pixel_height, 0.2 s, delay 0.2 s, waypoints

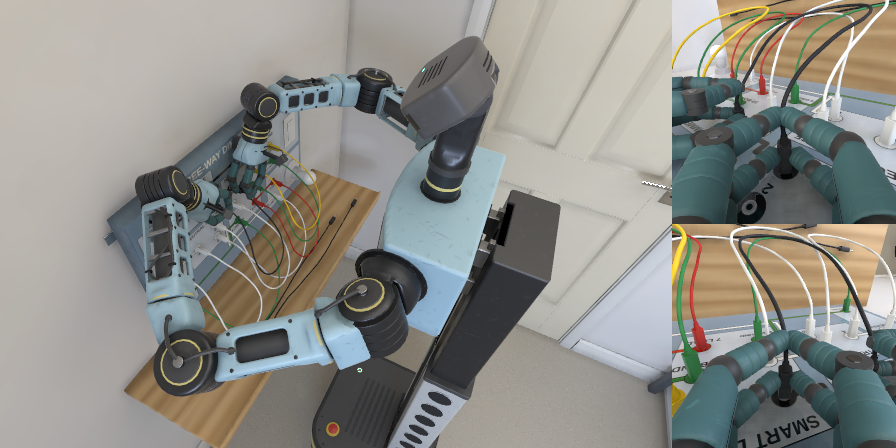R -190 683 733, -21 94 -28, -39 -34 -85, 0, tips 19 -2 131, 19 7 132, -19 12 130, -19 -10 130. L -235 669 655, 21 79 58, -39 61 -69, 0, tips 19 3 131, 19 -7 132, -19 -10 130, -19 12 131. Base. Camera 1016, 3 74 68, 100 -5 0

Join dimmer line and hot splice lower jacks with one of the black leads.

R241187332500499500500t500528480i500459467m500462472r500536473 L218206347500499500500t500473481i500540467m500538472r500462473 B500500500
